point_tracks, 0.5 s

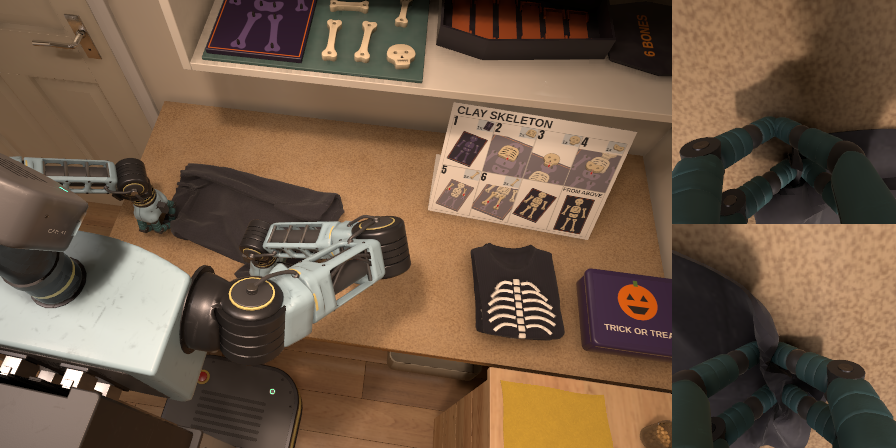R -162 138 1232, 0 47 88, -28 85 -46, 0, tips 19 -20 129, 19 -4 127, -19 4 127, -19 -11 128. L -460 1 1307, 0 48 88, 28 -84 46, 0, tips 18 -2 129, 19 -11 130, -19 3 128, -19 19 129. Base. Camera 1164, 0 -47 -88
0: (263.8, 258.8, 1.126)
1: (271.2, 274.9, 1.237)
2: (268.4, 282.1, 1.228)
3: (0.019, -0.020, 0.129)
4: (0.019, -0.004, 0.127)
5: (-0.019, 0.004, 0.127)
6: (-0.019, -0.011, 0.128)
10: (145.6, 199.9, 1.201)
11: (162.6, 220.2, 1.311)
12: (159.3, 226.6, 1.302)
13: (0.018, -0.002, 0.129)
14: (0.019, -0.011, 0.130)
15: (-0.019, 0.003, 0.128)
16: (-0.019, 0.019, 0.129)
base: (0.000, 0.000, 0.000)

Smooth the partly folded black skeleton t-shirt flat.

0: (262.7, 255.5, 1.106)
1: (270.2, 272.5, 1.216)
2: (267.5, 279.8, 1.207)
3: (0.019, 0.007, 0.116)
4: (0.019, -0.037, 0.098)
5: (-0.019, -0.026, 0.103)
6: (-0.019, 0.022, 0.105)
10: (138.0, 197.6, 1.183)
11: (155.8, 218.4, 1.293)
12: (152.4, 225.1, 1.283)
13: (0.018, -0.027, 0.109)
14: (0.019, 0.029, 0.099)
15: (-0.019, 0.035, 0.098)
16: (-0.019, -0.019, 0.105)
